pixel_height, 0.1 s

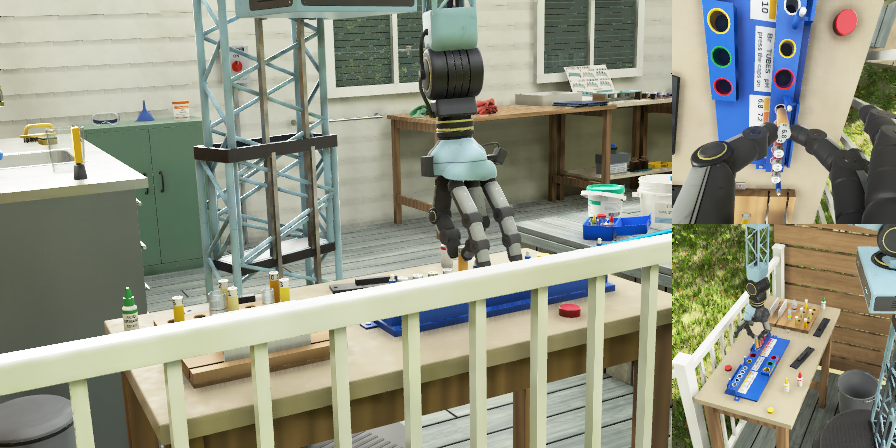R 189 314 1239, 3 100 -5, 47 -6 -88, 10, tips 0 -18 175, 30 95 176, 0 15 178, -30 95 176. Camera 432, -1 21 98, 100 5 0

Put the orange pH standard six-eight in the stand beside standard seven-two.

R460245118500500500490t500510496i500501500m500487494r500500500
